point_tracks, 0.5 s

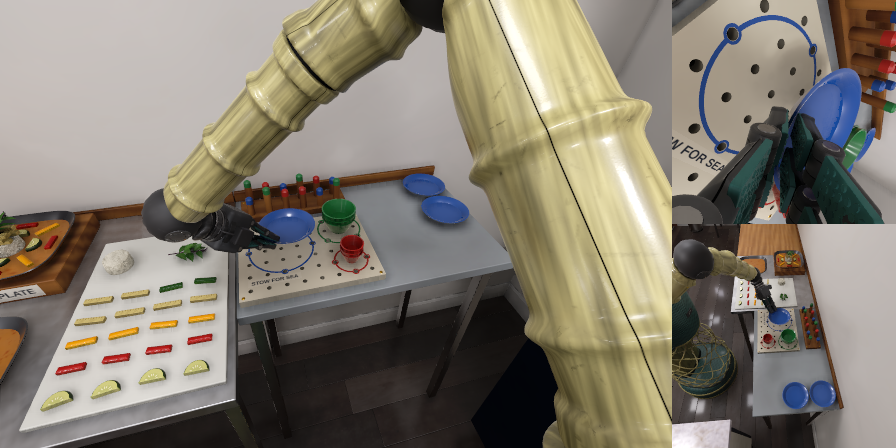R -157 31 701, 43 20 88, 43 -90 -1, 7. Base. Head -4 39. Camera 546, 0 -78 -63
0: (224.5, 226.7, 0.595)
1: (261.9, 242.2, 0.701)
2: (267.0, 231.4, 0.701)
base: (0.000, 0.000, 0.000)
head: (-0.070, 0.681)

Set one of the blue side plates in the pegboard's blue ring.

0: (219.2, 244.2, 0.618)
1: (256.0, 255.0, 0.725)
2: (259.6, 247.0, 0.725)
